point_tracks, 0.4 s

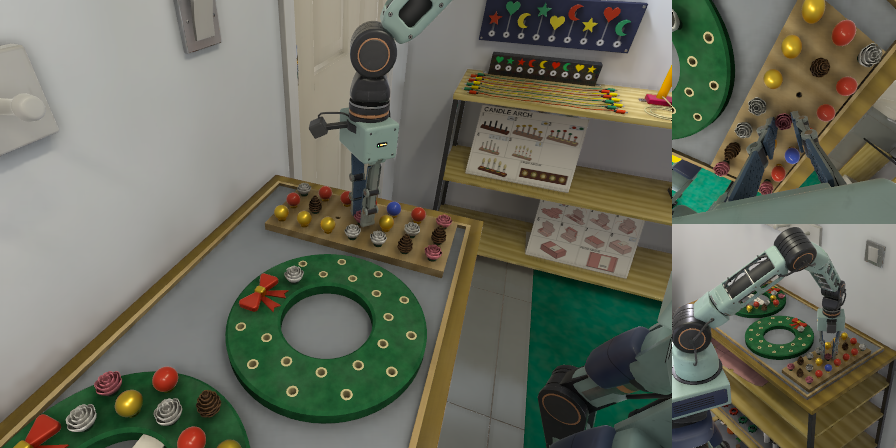R 50 -26 739, -1 80 60, -41 -55 73, 27. Base. Camera 471, 1 -81 -59
0: (365.4, 149.9, 0.667)
1: (367.7, 215.6, 0.722)
2: (356.0, 202.4, 0.756)
base: (0.000, 0.000, 0.000)

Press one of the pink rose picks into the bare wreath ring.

0: (365.9, 141.7, 0.658)
1: (366.7, 207.2, 0.717)
2: (357.6, 197.2, 0.743)
